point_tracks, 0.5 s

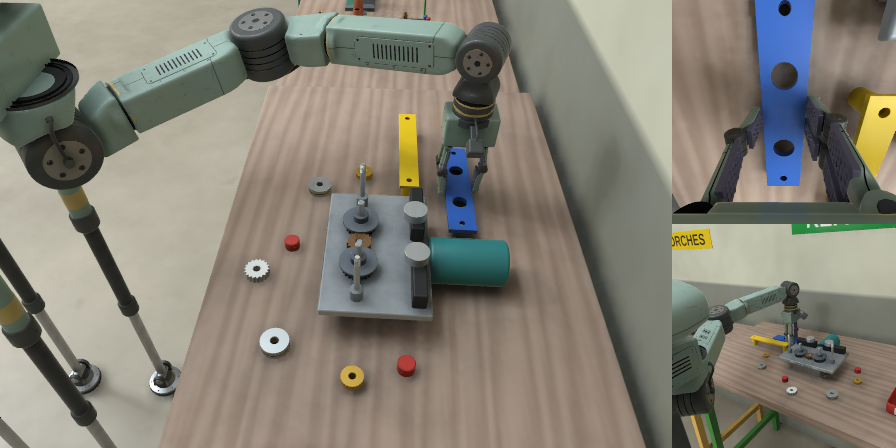R 218 -77 969, 1 70 71, -100 -4 6, 46. Base. Camera 670, -1 -71 -71
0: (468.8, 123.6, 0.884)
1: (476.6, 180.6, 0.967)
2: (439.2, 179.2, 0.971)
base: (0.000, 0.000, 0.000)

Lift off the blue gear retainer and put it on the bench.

0: (466.9, 131.0, 0.894)
1: (473.5, 186.9, 0.978)
2: (439.1, 185.5, 0.981)
